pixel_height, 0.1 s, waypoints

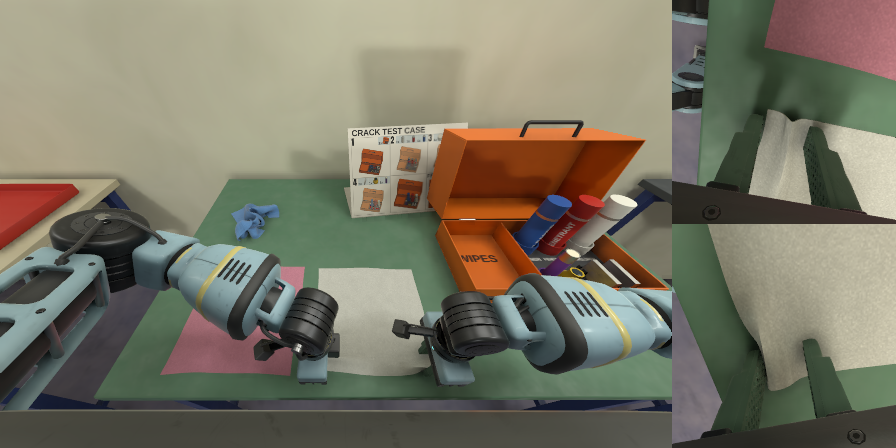R 193 537 139, -2 100 3, -1 -3 100, 30. L -38 537 141, 0 100 1, 1 -1 100, 33. Base. Head 0 44. Camera 550, 0 69 72, 100 0 0

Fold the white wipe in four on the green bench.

R426361010500500500499 L317360011499501500497 B500500500 E500500
